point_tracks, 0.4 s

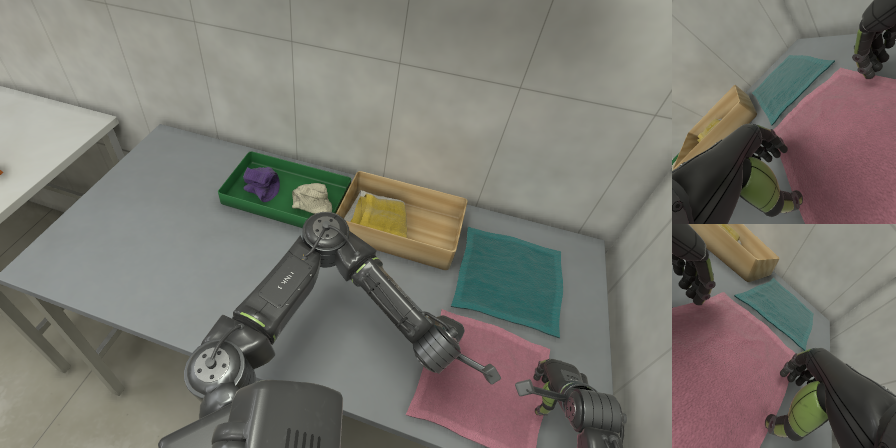R 425 351 933, -3 65 76, 32 -71 63, 57, tips 15 11 124, 21 83 126, 4 83 125, -12 84 122, -28 85 109. L 235 284 987, -3 66 75, -50 64 -58, 58, tips 15 -10 124, 21 -83 125, 4 -83 126, -13 -83 122, -28 -86 109. Base. Camera 972, 3 -67 -74
0: (563.5, 368.4, 0.843)
1: (538.9, 410.0, 0.909)
2: (540.0, 374.8, 0.958)
3: (0.015, 0.011, 0.124)
4: (0.021, 0.083, 0.126)
5: (0.004, 0.083, 0.125)
6: (-0.012, 0.084, 0.122)
7: (-0.028, 0.085, 0.109)
10: (454.3, 325.9, 0.897)
11: (435.1, 366.9, 0.964)
12: (447.8, 338.3, 1.010)
13: (0.015, -0.010, 0.124)
14: (0.021, -0.083, 0.125)
15: (0.004, -0.083, 0.126)
16: (-0.013, -0.083, 0.122)
17: (-0.028, -0.086, 0.109)
base: (0.000, 0.000, 0.000)

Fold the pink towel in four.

0: (557.2, 375.8, 0.866)
1: (533.6, 415.7, 0.933)
2: (535.0, 381.2, 0.981)
4: (0.021, 0.082, 0.125)
7: (-0.028, 0.086, 0.109)
10: (450.8, 333.8, 0.920)
11: (432.3, 373.4, 0.988)
12: (444.9, 345.1, 1.033)
13: (0.015, -0.011, 0.124)
14: (0.021, -0.083, 0.126)
